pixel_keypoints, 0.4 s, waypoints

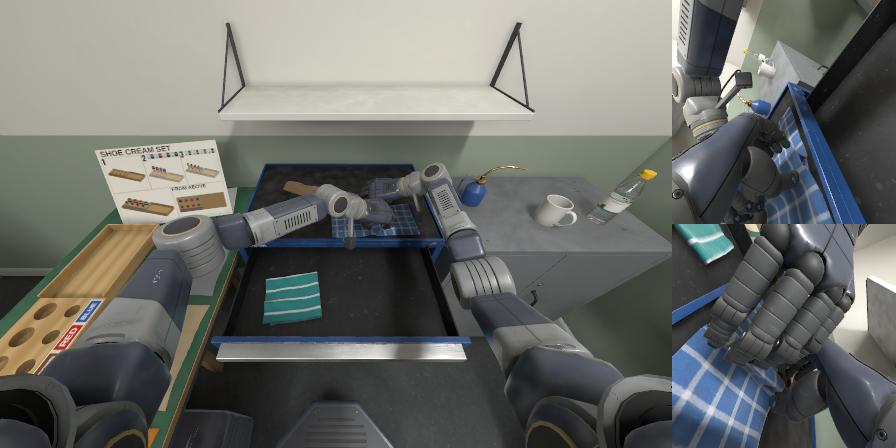R 128 -73 794, -17 24 96, -98 -11 -15, 34, tips 15 22 124, 21 71 125, 4 71 125, -12 71 121, -28 74 109. L 132 7 717, 13 32 94, -99 14 10, 34, tips 15 -22 124, 21 -71 126, 4 -72 125, -13 -71 122, -28 -74 109. Base. Head 0 46. Camera 1518, 0 -70 -72

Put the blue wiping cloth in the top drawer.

R548442482544464486527461484t501500499i500501500m500500500r500500500l500500500 L542475479531499483550494482t500500500i500500500m500500500r500500500l500500500 B500500500
